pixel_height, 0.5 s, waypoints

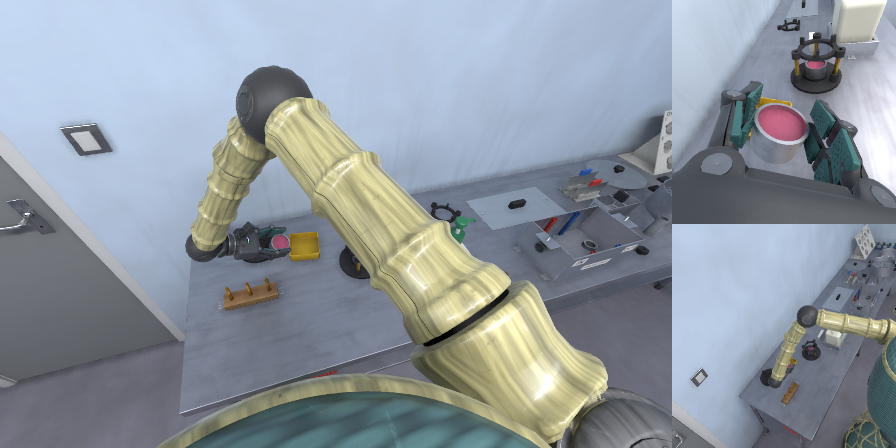R -175 687 594, 78 45 44, 28 38 -88, 59. Base. Head -20 46. Camera 843, 0 71 70, 100 0 0

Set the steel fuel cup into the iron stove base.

R254226137482454454492 B500500500
